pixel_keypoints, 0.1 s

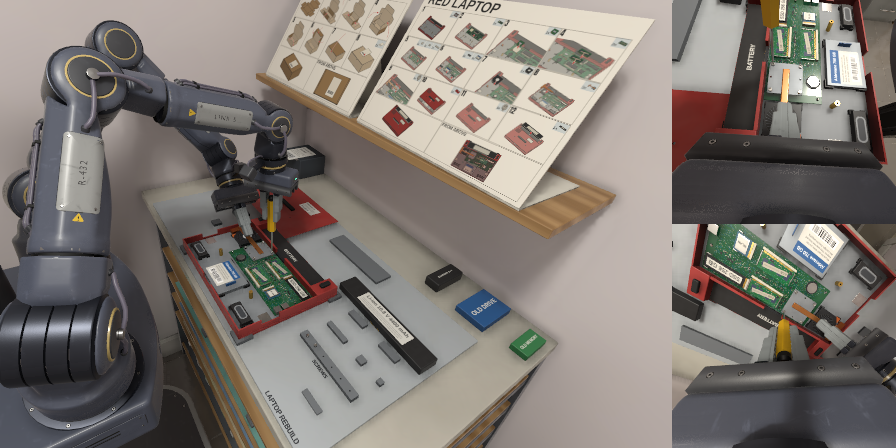R -151 -22 862, -10 83 56, -95 -24 20, 16. L -231 19 962, 35 94 -7, -81 26 -53, 0. Base. Camera 620, 10 -83 -55

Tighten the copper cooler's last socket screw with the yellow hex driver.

R435415500439486502431483498 L396447501408512501415509501 B500500500
